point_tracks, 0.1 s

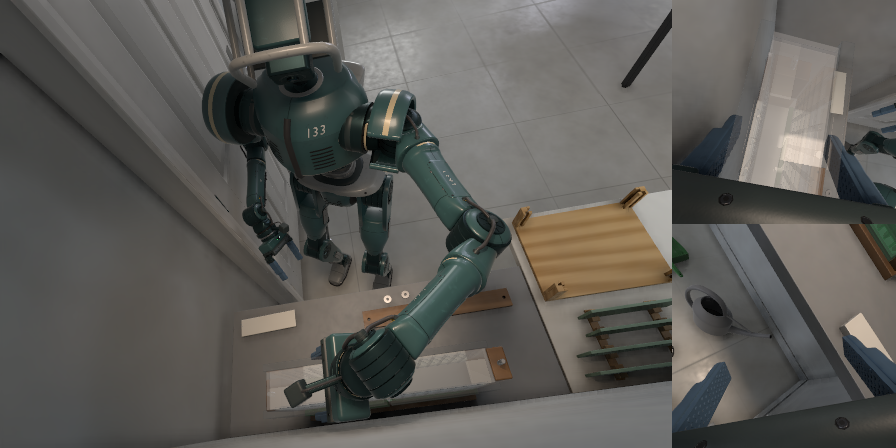R -148 140 1139, 53 81 25, -31 46 -83, 110. L -25 265 566, -38 49 78, -11 -87 49, 80. Base. Camera 1076, -16 -47 -87
0: (269.8, 236.2, 1.109)
1: (298.3, 254.7, 1.193)
2: (281.8, 276.6, 1.085)
10: (349.9, 372.7, 0.472)
11: (317.2, 351.8, 0.590)
12: (322.7, 418.0, 0.542)
base: (0.000, 0.000, 0.000)

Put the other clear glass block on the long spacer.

0: (269.7, 235.8, 1.109)
1: (298.2, 254.5, 1.193)
2: (281.8, 276.3, 1.085)
10: (354.2, 373.5, 0.504)
11: (322.6, 357.2, 0.619)
12: (327.4, 411.7, 0.577)
